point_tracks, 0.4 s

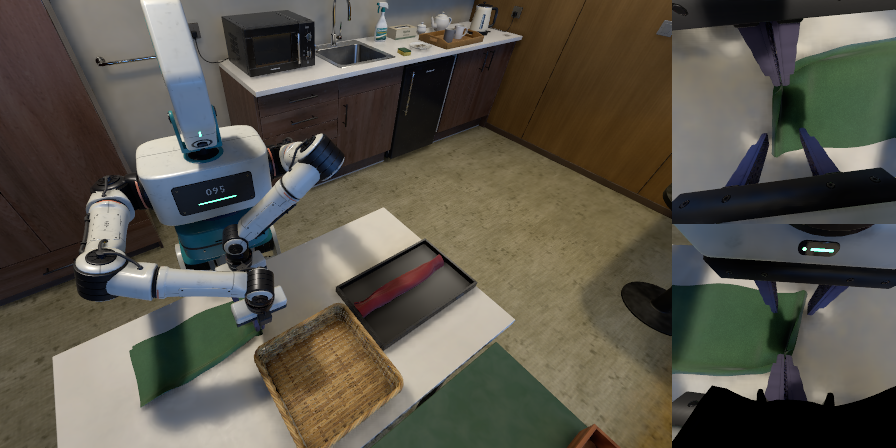R -218 287 922, -19 59 78, 86 -28 42, 2. L -269 229 992, -6 73 68, -82 35 -45, 56. Base. Camera 1651, 3 -72 -69
0: (258.5, 308.0, 0.828)
1: (254.4, 325.8, 0.918)
2: (261.9, 322.6, 0.927)
10: (241.7, 273.1, 0.911)
11: (235.0, 303.6, 0.974)
12: (258.5, 292.4, 1.009)
base: (0.000, 0.000, 0.000)

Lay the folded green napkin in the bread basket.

0: (258.0, 308.1, 0.828)
1: (254.4, 325.6, 0.918)
2: (261.2, 322.7, 0.926)
10: (239.7, 274.9, 0.910)
11: (235.6, 304.1, 0.978)
12: (254.3, 295.2, 1.005)
